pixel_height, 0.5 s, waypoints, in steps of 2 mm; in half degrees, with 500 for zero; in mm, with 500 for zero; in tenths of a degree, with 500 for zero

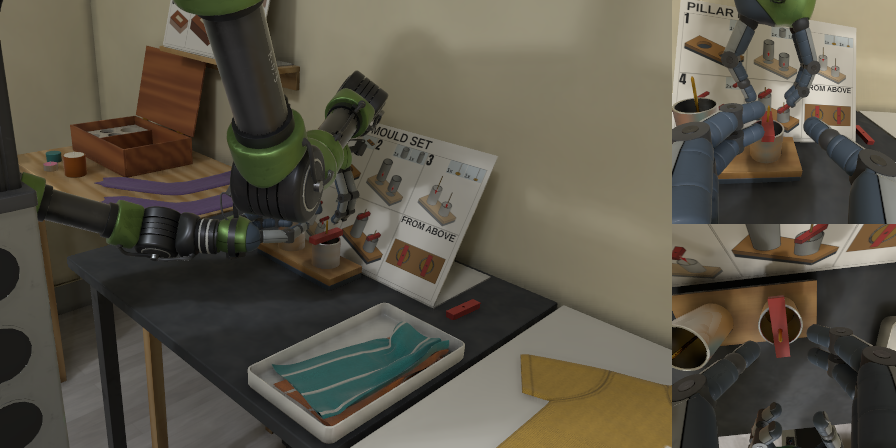R 8 456 1159, 2 100 -4, 70 -4 -72, 42, tips 0 -31 146, 12 29 147, -12 29 147. L -58 454 1087, 80 1 60, 60 -3 -80, 35, tips 0 27 145, 12 -25 147, -12 -25 147. Base. Camera 1394, 2 39 92, 100 -5 0

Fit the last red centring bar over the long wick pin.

R412236466502502502563t500469499i500532499m500532499 L292221470500500500501t500500500i500499500m500500500 B500500500
